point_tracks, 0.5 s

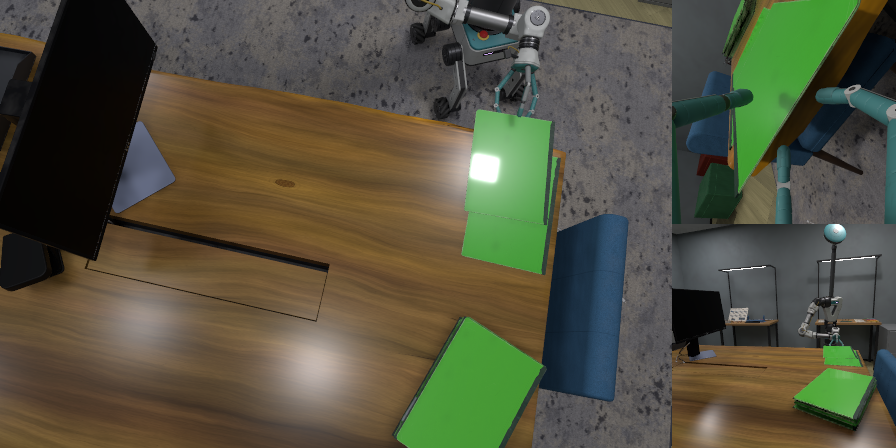R 557 -336 1547, -17 98 5, 5 -5 100, 72, tips 0 -42 199, 37 21 199, -37 21 200. Base. Camera 1418, 1 -25 -97
0: (521.8, 76.3, 1.540)
1: (519.1, 112.3, 1.501)
2: (509.9, 117.3, 1.593)
3: (0.000, -0.042, 0.199)
4: (0.037, 0.021, 0.199)
5: (-0.037, 0.021, 0.200)
base: (0.000, 0.000, 0.000)

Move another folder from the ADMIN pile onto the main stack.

0: (522.6, 82.2, 1.521)
1: (518.6, 119.5, 1.493)
2: (511.4, 123.1, 1.564)
3: (0.000, -0.036, 0.199)
4: (0.030, 0.017, 0.198)
5: (-0.030, 0.018, 0.199)
